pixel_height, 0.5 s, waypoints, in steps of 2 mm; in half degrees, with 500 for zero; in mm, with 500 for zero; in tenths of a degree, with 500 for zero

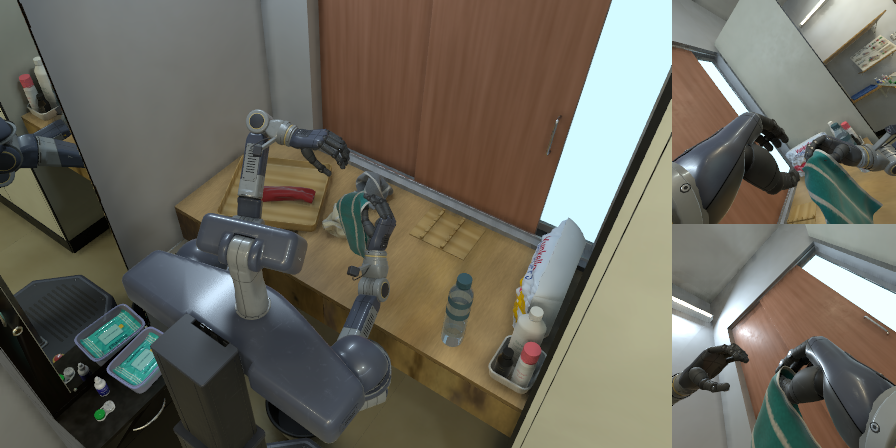R 64 1111 1167, -43 -30 85, 69 -72 9, 0, tips 17 46 122, 22 59 126, 4 56 125, -13 52 122, -28 54 109. L -17 1034 1216, 64 71 -30, -64 71 29, 46, tips 15 -16 125, 21 -77 125, 4 -77 125, -13 -77 122, -27 -79 109. Base. Camera 2235, -1 72 70, 100 1 0

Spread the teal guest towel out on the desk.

R370200567483515484500t501516492i499485494m500495498r500501500l500501500 L322166596501485500501t500499500i500500500m500500500r500500500l500500500 B500500500
